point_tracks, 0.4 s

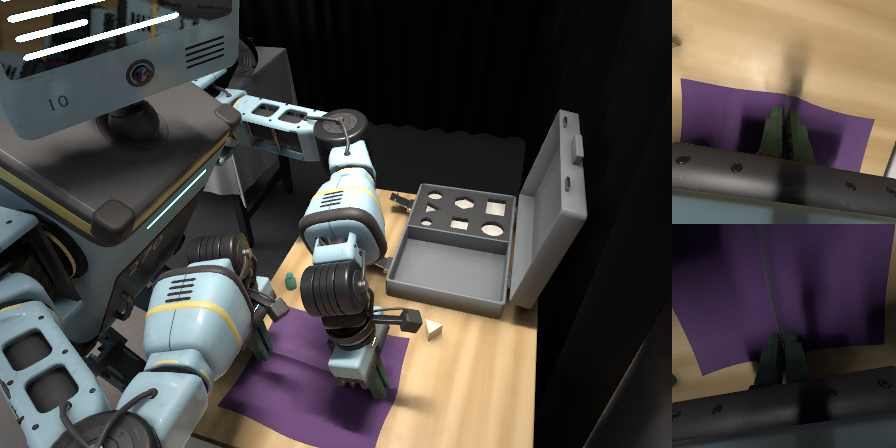R -123 213 786, 21 79 57, -34 61 -72, 6. L 68 251 718, 34 79 51, -36 61 -71, 6. Base. Camera 667, -7 -77 -63
0: (239.1, 299.2, 0.717)
1: (265.8, 342.7, 0.795)
2: (258.8, 355.0, 0.776)
10: (354.3, 332.9, 0.657)
11: (376.4, 392.5, 0.709)
12: (381.3, 377.9, 0.728)
base: (0.000, 0.000, 0.000)

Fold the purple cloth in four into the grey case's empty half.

0: (238.1, 301.8, 0.717)
1: (264.6, 345.8, 0.794)
2: (257.8, 357.7, 0.776)
10: (353.9, 335.8, 0.657)
11: (376.4, 393.4, 0.711)
12: (380.2, 382.3, 0.725)
